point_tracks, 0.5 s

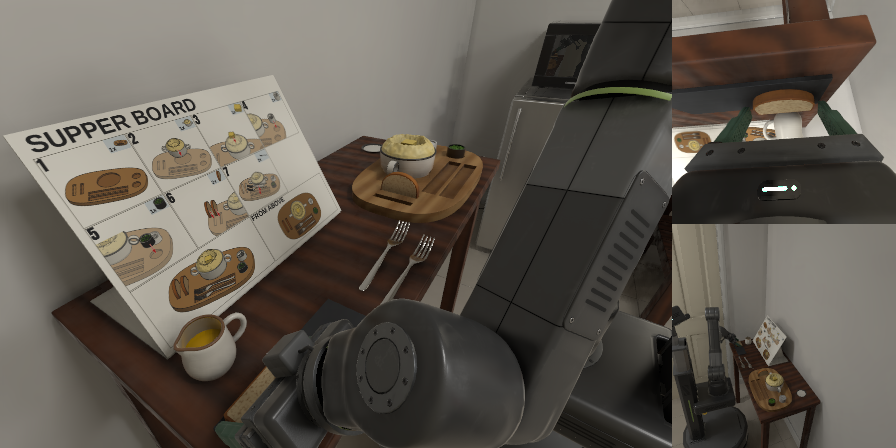R -74 177 355, -57 40 72, -55 46 -70, 96. Base. Camera 365, -2 -84 -54
0: (328.2, 381.9, 0.269)
1: (299.7, 348.4, 0.396)
2: (223.5, 436.6, 0.315)
base: (0.000, 0.000, 0.000)

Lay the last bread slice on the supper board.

0: (328.4, 384.3, 0.271)
1: (295.7, 355.2, 0.391)
2: (230.6, 431.1, 0.322)
